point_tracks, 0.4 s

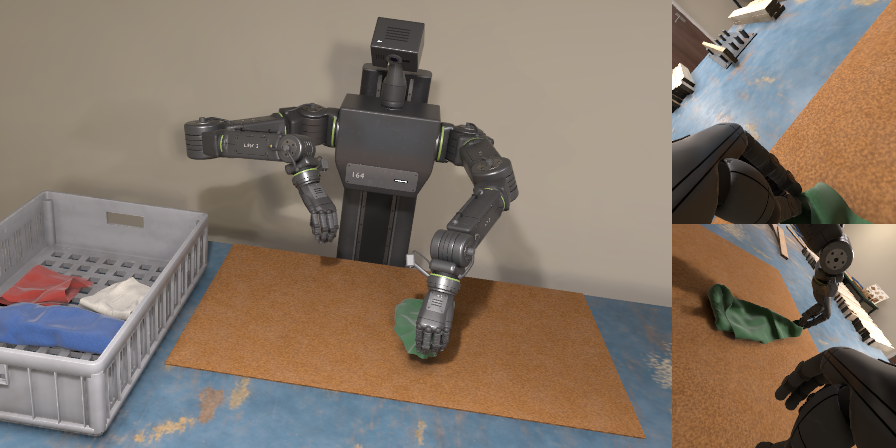R -32 22 1558, -7 92 38, 62 34 -71, 38, tips 13 14 104, 18 65 105, 4 64 105, -11 65 103, -23 67 92. L 170 240 1337, -8 87 49, 33 -44 83, 0, tips 11 -33 104, 17 -43 106, 3 -43 106, -11 -38 103, -23 -40 92. Base. Camera 807, 10 -90 -41
0: (324.3, 183.1, 1.513)
1: (313.4, 228.4, 1.579)
2: (328.7, 237.1, 1.538)
3: (0.013, 0.014, 0.104)
4: (0.018, 0.065, 0.105)
5: (0.004, 0.064, 0.105)
6: (-0.011, 0.065, 0.103)
7: (-0.023, 0.067, 0.092)
10: (430.4, 295.6, 1.278)
11: (422.6, 342.4, 1.345)
12: (420.4, 348.5, 1.329)
13: (0.011, -0.033, 0.104)
14: (0.017, -0.043, 0.106)
15: (0.003, -0.043, 0.106)
16: (-0.011, -0.038, 0.103)
17: (-0.023, -0.040, 0.092)
base: (0.000, 0.000, 0.000)

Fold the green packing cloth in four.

0: (324.4, 183.1, 1.513)
1: (313.5, 228.4, 1.578)
2: (328.7, 237.2, 1.538)
4: (0.018, 0.064, 0.105)
5: (0.004, 0.065, 0.106)
10: (430.7, 295.6, 1.278)
11: (422.9, 342.5, 1.345)
12: (420.7, 348.6, 1.329)
13: (0.015, -0.054, 0.094)
14: (0.017, -0.030, 0.100)
15: (0.004, -0.035, 0.102)
